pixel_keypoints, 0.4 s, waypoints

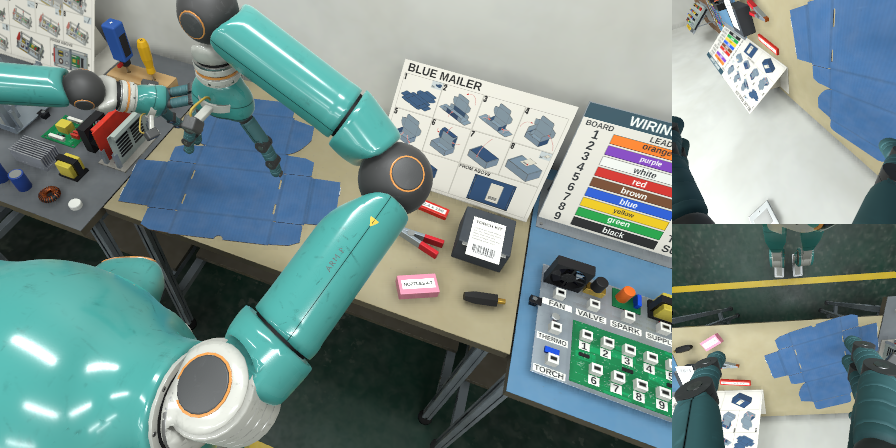R -163 -110 733, -5 60 80, -93 -32 18, 126, tips 0 -75 146, 12 74 147, -12 74 147. L -278 -243 996, 81 3 59, -59 16 80, 126, tips 0 102 126, 12 -102 129, -12 -102 129. Base. Camera 1734, 5 -59 -80

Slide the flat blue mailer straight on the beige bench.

R386302499 L312309513340350520382329555t500500500i500500500m500500500 B500500500
